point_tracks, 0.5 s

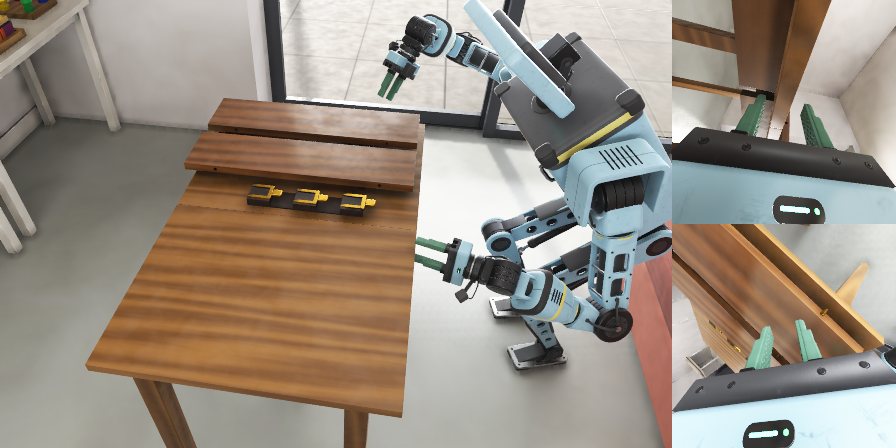R 153 -397 1652, -46 83 32, 66 8 75, 33. L 206 65 1333, -91 -29 30, 1 -73 -68, 50. Base. Camera 1691, 0 -73 -68
0: (404.7, 57.2, 1.613)
1: (379.9, 91.3, 1.632)
2: (390.1, 95.7, 1.671)
10: (466.0, 264.5, 1.297)
11: (420.1, 239.1, 1.309)
12: (416.8, 258.8, 1.357)
base: (0.000, 0.000, 0.000)

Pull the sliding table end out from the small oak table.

10: (450.2, 260.1, 1.310)
11: (404.8, 235.0, 1.322)
12: (402.1, 254.8, 1.370)
